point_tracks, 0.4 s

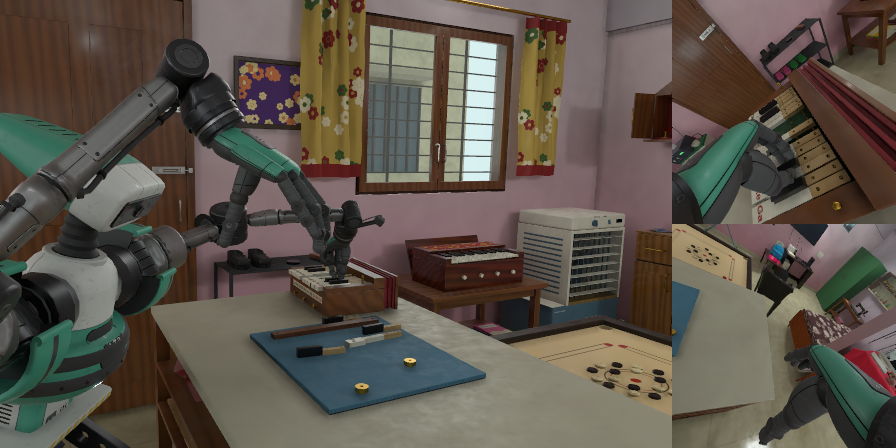R -78 19 654, -2 99 13, 100 3 -7, 96, tips 15 -12 123, 21 106 124, 4 106 125, -13 107 122, -28 104 102. L 8 151 1588, 0 99 15, 46 14 -88, 12, tips 15 -32 125, 24 -58 126, 6 -60 126, -10 -41 60, -22 -40 54. Base. Camera 466, 2 -99 -13
0: (271.4, 139.0, 0.637)
1: (224.4, 237.2, 0.658)
2: (318.5, 240.1, 0.649)
3: (0.015, -0.012, 0.123)
4: (0.021, 0.106, 0.124)
5: (0.004, 0.106, 0.125)
6: (-0.013, 0.107, 0.122)
7: (-0.028, 0.104, 0.102)
10: (337.9, 234.2, 1.569)
11: (340.3, 275.3, 1.574)
12: (335.4, 273.0, 1.602)
13: (0.015, -0.032, 0.125)
14: (0.024, -0.058, 0.126)
15: (0.006, -0.060, 0.126)
16: (-0.010, -0.041, 0.060)
17: (-0.022, -0.040, 0.054)
base: (0.000, 0.000, 0.000)

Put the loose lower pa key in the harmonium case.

0: (271.5, 139.1, 0.637)
1: (224.4, 237.2, 0.658)
2: (318.5, 240.1, 0.650)
10: (338.4, 229.6, 1.561)
11: (341.4, 271.2, 1.562)
12: (335.3, 268.4, 1.596)
13: (0.015, -0.029, 0.125)
14: (0.024, -0.064, 0.126)
15: (0.006, -0.063, 0.126)
16: (-0.010, -0.041, 0.062)
17: (-0.022, -0.040, 0.055)
